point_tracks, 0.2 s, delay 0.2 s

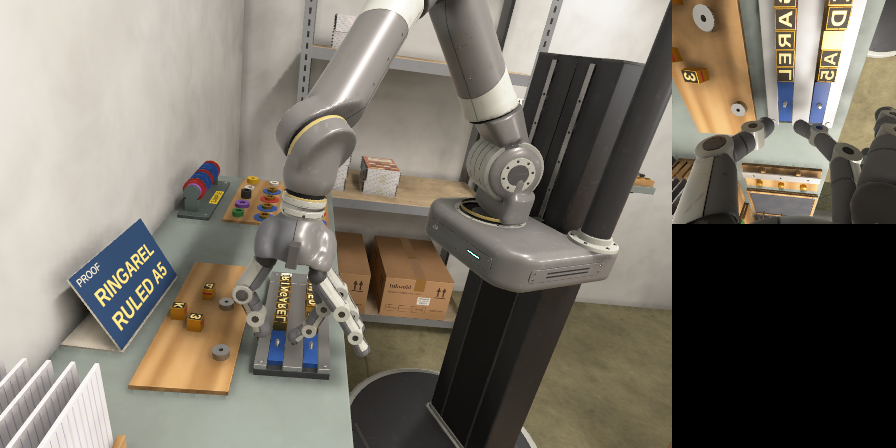R -82 151 626, -20 94 27, 98 19 7, 26, tips 0 -25 175, 30 119 162, 0 23 178, -30 120 161. Base. Camera 463, 13 -91 -39
0: (293.4, 250.7, 0.593)
1: (263.5, 323.4, 0.624)
2: (294.2, 328.8, 0.627)
3: (0.000, -0.025, 0.175)
4: (0.030, 0.119, 0.162)
5: (0.000, 0.023, 0.178)
6: (-0.030, 0.120, 0.161)
base: (0.000, 0.000, 0.000)

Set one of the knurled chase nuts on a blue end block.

0: (293.1, 250.8, 0.593)
1: (253.2, 321.7, 0.623)
2: (303.9, 330.7, 0.628)
3: (0.000, -0.047, 0.181)
4: (0.030, 0.124, 0.158)
5: (0.000, 0.044, 0.182)
6: (-0.030, 0.124, 0.157)
